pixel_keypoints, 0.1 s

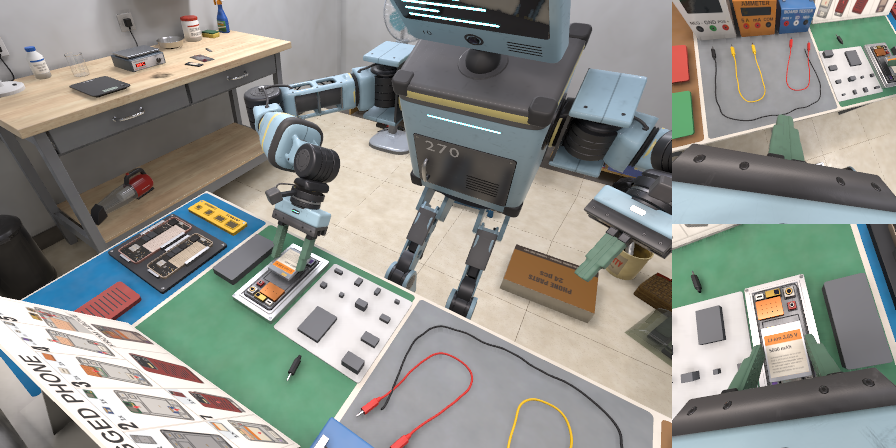R -100 73 777, -30 93 22, -82 -37 44, 57. L 378 72 554, -55 80 24, -50 -55 67, 0. Base. Camera 1452, 0 -77 -64

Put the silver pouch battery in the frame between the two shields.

R465476495462566497437546493 L807474500 B500500500
